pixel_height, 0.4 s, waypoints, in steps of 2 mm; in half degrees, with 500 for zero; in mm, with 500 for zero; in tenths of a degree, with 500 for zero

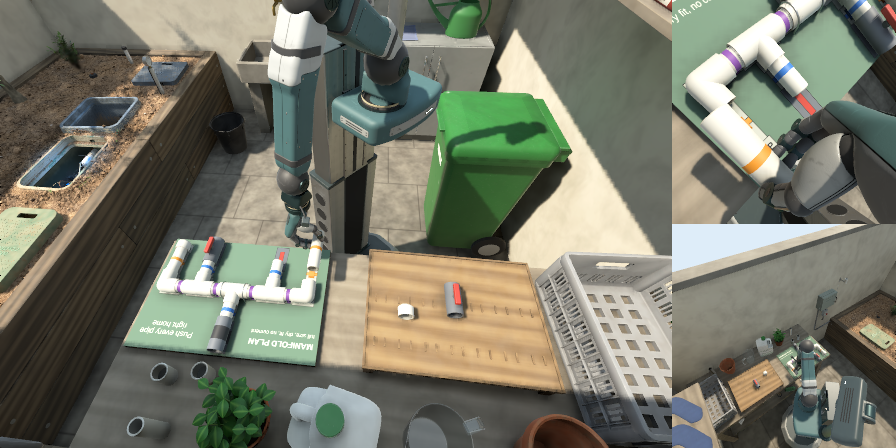R -78 734 505, 60 80 -1, -80 60 2, 27, tips 15 26 124, 24 68 125, 6 67 125. Base. Camera 1732, -2 79 61, 100 2 0

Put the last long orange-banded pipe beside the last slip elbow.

R308249470500499500485t502519494i499489497m500490497 B500500500
